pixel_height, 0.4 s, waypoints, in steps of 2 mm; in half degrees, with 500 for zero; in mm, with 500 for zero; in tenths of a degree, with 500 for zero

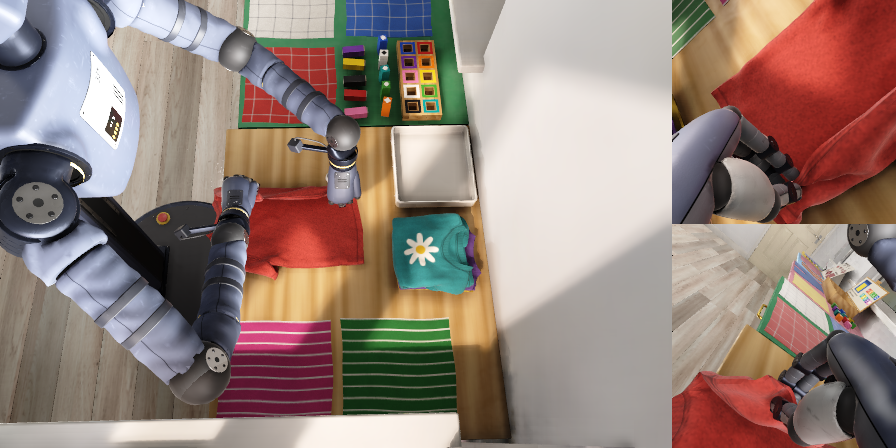R -222 1144 531, -1 93 35, -2 -36 93, 0, tips 16 47 121, 19 61 126, 4 55 125, -13 51 122, -27 52 109. L 8 1174 557, -1 94 35, -3 -35 94, 0, tips 14 -38 125, 20 -52 126, 3 -50 125, -13 -47 122, -27 -49 110. Base. Camera 1985, 1 93 37, 100 -1 0

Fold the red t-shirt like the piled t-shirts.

R238210408511500501500t503521489i500479492m501492496r500500500l500500500 L335200401512500500500t505465482i500520491m502509495r500500500l500500500 B500500500
